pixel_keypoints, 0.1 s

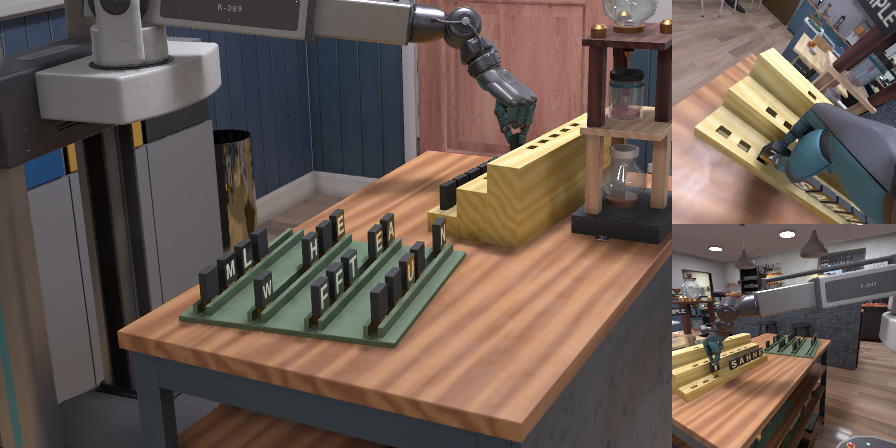R 342 -166 2133, 3 94 34, 81 18 -56, 0, tips 15 38 122, 16 61 122, 7 32 70, -8 28 64, -17 31 57. Camera 664, -5 -94 -33

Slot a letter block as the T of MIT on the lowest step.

R678278501t502514495i502486496m500500500r500500498l501500501
